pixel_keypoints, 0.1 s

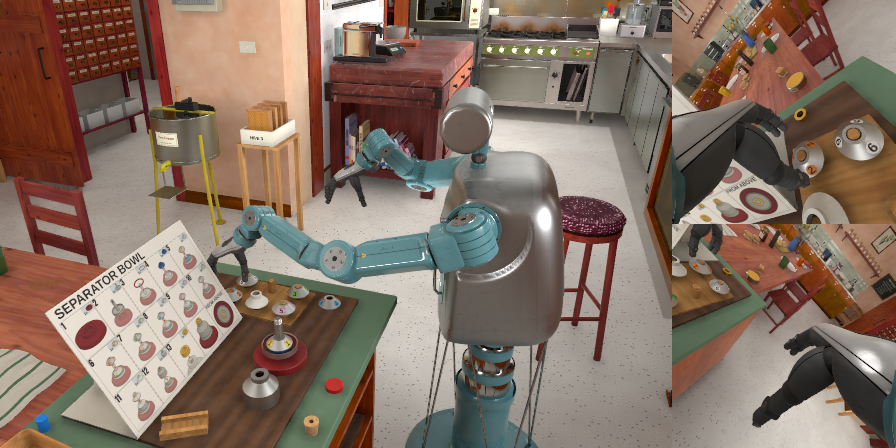R 32 -72 1724, 1 90 44, -96 -11 26, 96, tips 15 -12 123, 21 106 124, 4 106 125. L -301 149 1528, 1 90 43, 99 4 -12, 73, tips 15 -3 125, 22 -91 126, 4 -91 126. Base. Camera 1697, -1 -90 -44

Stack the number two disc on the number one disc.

R509412500 L389523502411581501377578502t500500500i500500500m500500500 B500500500
